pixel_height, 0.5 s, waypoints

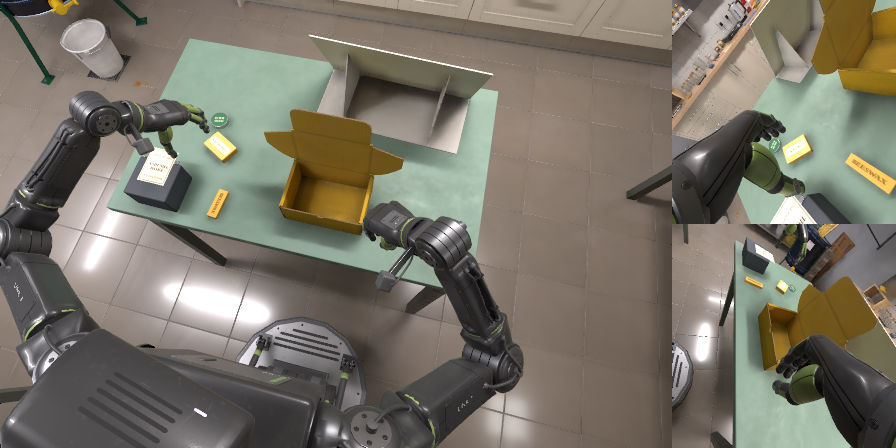R 59 735 227, 0 100 0, -67 0 75, 10, tips 15 34 125, 21 59 125, 4 59 126, -13 60 121, -27 62 109. L -385 743 484, 0 100 0, -68 0 -73, 81, tips 15 2 125, 21 -94 126, 4 -95 125, -12 -96 122, -27 -96 106. Base. Camera 909, -4 94 34, 100 4 0

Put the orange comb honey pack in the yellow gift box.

R378240163500500500500t500500500i500500500m500500501 L190142156500500500499t500500500i500500500m500500500r500500499l500500500 B500500500
